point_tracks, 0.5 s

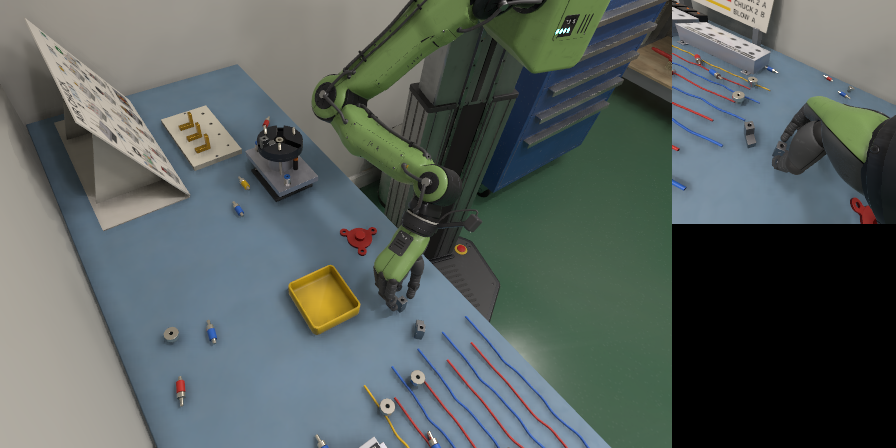R 123 140 846, 11 79 61, -79 44 -43, 15, tips 15 25 124, 15 68 126, 7 43 74, -10 40 66. Base. Camera 758, 6 -65 -76
0: (399.6, 249.4, 0.773)
1: (407.8, 293.1, 0.854)
2: (394.0, 302.7, 0.839)
3: (0.015, 0.025, 0.124)
4: (0.015, 0.068, 0.126)
5: (0.007, 0.043, 0.074)
6: (-0.010, 0.040, 0.066)
base: (0.000, 0.000, 0.000)

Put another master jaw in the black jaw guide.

0: (399.6, 249.4, 0.773)
1: (405.0, 295.0, 0.851)
2: (396.8, 300.7, 0.842)
3: (0.015, 0.034, 0.124)
4: (0.016, 0.055, 0.125)
